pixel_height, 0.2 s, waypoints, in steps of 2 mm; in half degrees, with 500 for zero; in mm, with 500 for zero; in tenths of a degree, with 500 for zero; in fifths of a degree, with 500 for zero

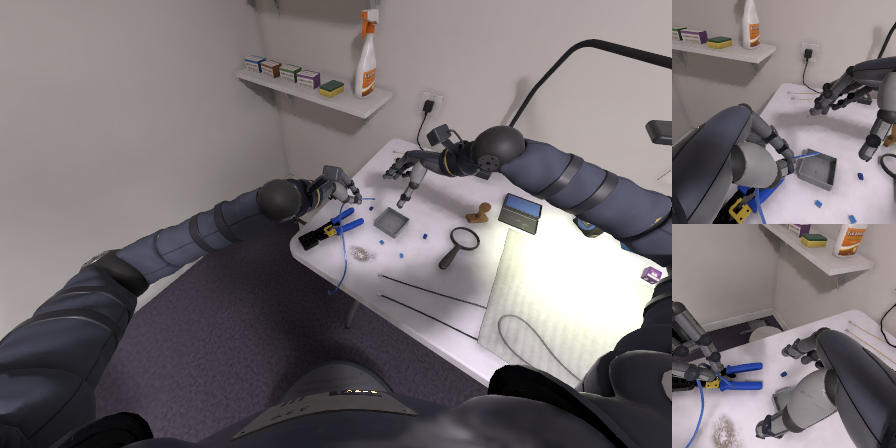R 145 378 414, -46 88 -7, -15 0 99, 89, tips 15 -5 125, 21 96 127, 4 102 125, -12 100 122, -27 97 106. L 51 390 389, 69 72 10, -3 16 -99, 0, tips 16 -41 124, 17 -53 125, 7 -46 62, -10 -43 56, -22 -42 51. Base. Head -6 52. Camera 1320, 0 78 62, 100 0 0

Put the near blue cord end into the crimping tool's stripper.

R393186468501497496499t500500499i500504498m500497500r500500500l499503499 L352197466514511503500t502491497i501509497m500500500r500500500l500500500 B500500500
